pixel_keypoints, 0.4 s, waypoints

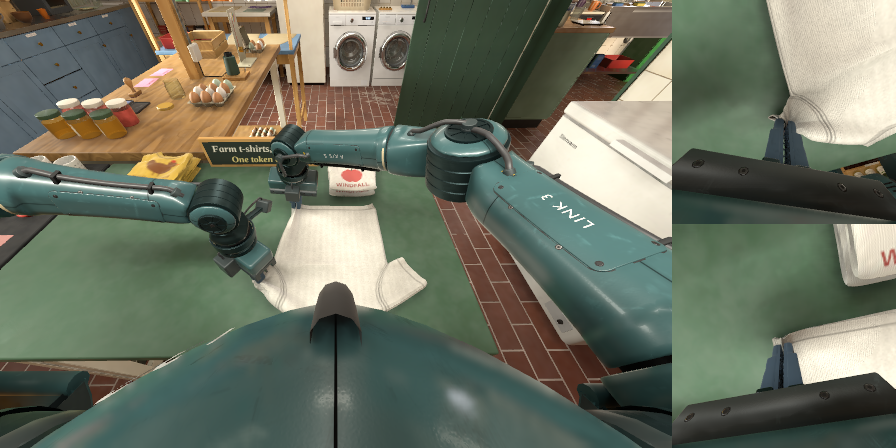R -110 -56 620, -10 47 88, 99 6 8, 3. L -168 109 476, 0 64 77, 82 44 -36, 4. Base. Head 0 50. Camera 474, 0 -64 -77

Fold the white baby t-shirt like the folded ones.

R458425498455467497466469499 L404522488425576493419570487 B500500500
